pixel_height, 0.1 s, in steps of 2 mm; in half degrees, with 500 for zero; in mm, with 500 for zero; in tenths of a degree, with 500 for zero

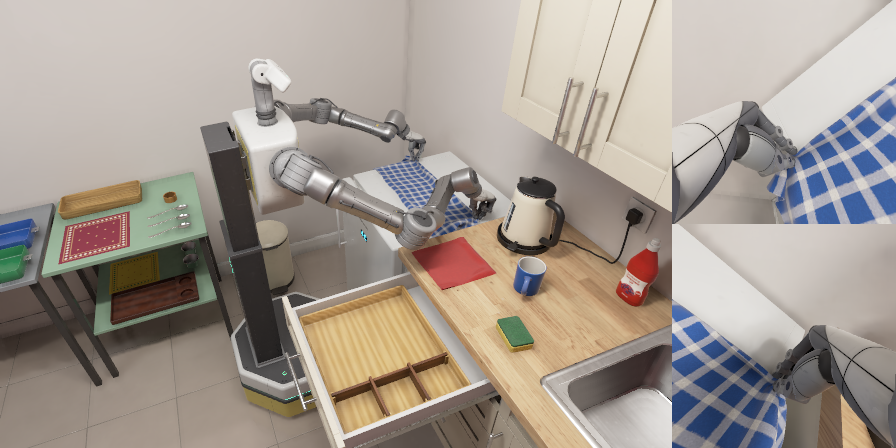R 497 1080 1416, -1 100 -1, 91 1 41, 0, tips 17 40 134, 25 52 135, 8 51 135, -11 47 60. L 318 1079 1884, 0 100 0, -95 0 -30, 0, tips 17 -41 135, 27 -53 135, 4 -51 135, -11 -46 61. Base. Camera 1955, -3 61 79, 100 6 0

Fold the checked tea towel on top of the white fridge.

R478214438t501515494i499496498m499498497r500499501 L415157438t501483494i497505498m502504497r500500501
